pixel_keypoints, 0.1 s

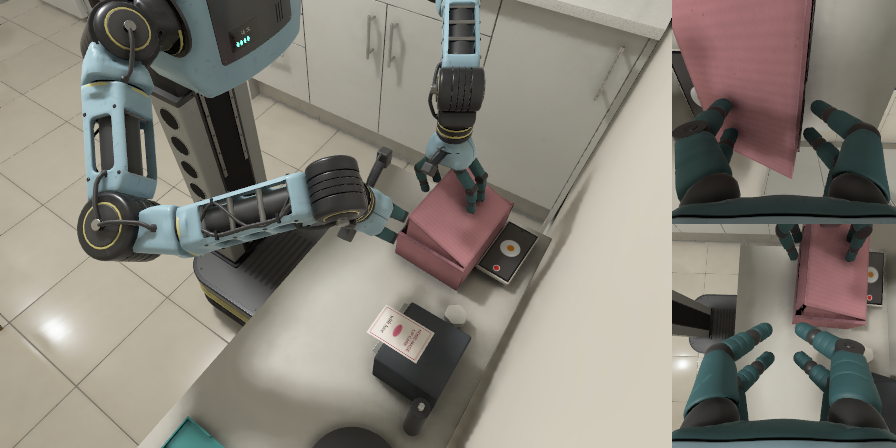R 68 -10 751, 31 14 94, 84 42 -34, 22, tips 19 -19 131, 19 19 131, -19 19 131, -19 -19 131. L 214 -69 873, 9 64 76, -77 -44 46, 82, tips 17 36 131, 19 -63 130, -19 -62 130, -19 31 132. Base. Camera 755, -2 -60 -80

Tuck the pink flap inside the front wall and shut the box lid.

R521470500528481501552499499t500500500i500500500m500500500r500499500 L615373500585429502633463499t500502500i500502501m500502501r500501500 B500500500
